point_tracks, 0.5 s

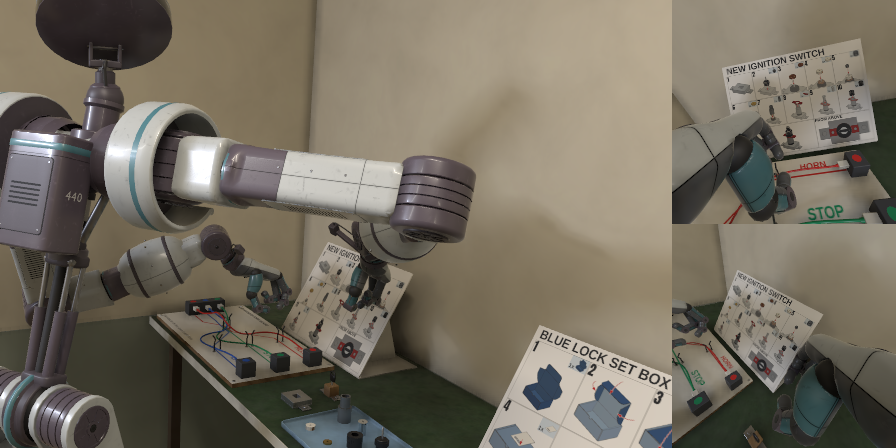R 49 206 1628, -36 90 26, 53 -3 85, 9, tips 24 37 133, 26 79 135, 9 54 93. L -172 242 1880, 24 97 -4, -71 15 -69, 12, tips 24 -35 133, 26 -81 135, 9 -54 92. Base. Camera 1481, 6 -98 -17
0: (374.5, 265.1, 1.597)
1: (352.4, 310.2, 1.616)
2: (358.7, 308.5, 1.641)
3: (0.024, 0.037, 0.133)
4: (0.026, 0.079, 0.135)
5: (0.009, 0.054, 0.093)
10: (262.1, 268.4, 1.885)
11: (267.9, 312.2, 1.869)
12: (277.0, 309.4, 1.891)
13: (0.024, -0.035, 0.133)
14: (0.026, -0.081, 0.135)
15: (0.009, -0.054, 0.092)
base: (0.000, 0.000, 0.000)

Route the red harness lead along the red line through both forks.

0: (374.6, 265.1, 1.597)
1: (352.6, 310.2, 1.616)
2: (358.8, 308.5, 1.641)
3: (0.024, 0.036, 0.133)
5: (0.009, 0.055, 0.093)
10: (241.4, 258.7, 1.932)
11: (245.9, 301.5, 1.919)
12: (254.4, 299.0, 1.942)
14: (0.026, -0.082, 0.136)
